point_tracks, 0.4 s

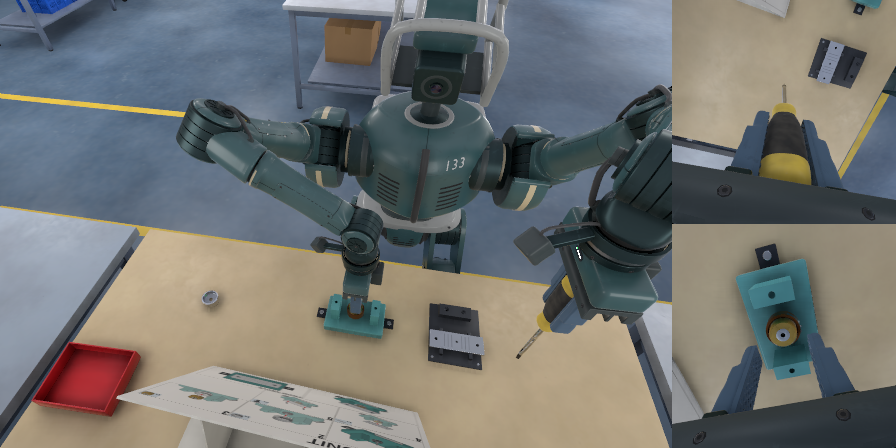R 46 153 805, 1 68 74, 19 -72 66, 44. L 267 103 460, 1 67 74, 13 -74 66, 29. Base. Camera 790, -1 -67 -74
0: (359.1, 261.5, 0.716)
1: (354.3, 309.4, 0.783)
2: (359.0, 283.3, 0.826)
10: (611.0, 246.0, 0.371)
11: (553.1, 291.3, 0.476)
12: (563.3, 327.3, 0.444)
base: (0.000, 0.000, 0.000)

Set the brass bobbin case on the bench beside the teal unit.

0: (357.5, 262.9, 0.719)
1: (352.8, 310.4, 0.786)
2: (357.5, 284.4, 0.829)
10: (611.8, 246.1, 0.370)
11: (556.5, 301.5, 0.466)
12: (560.7, 316.3, 0.453)
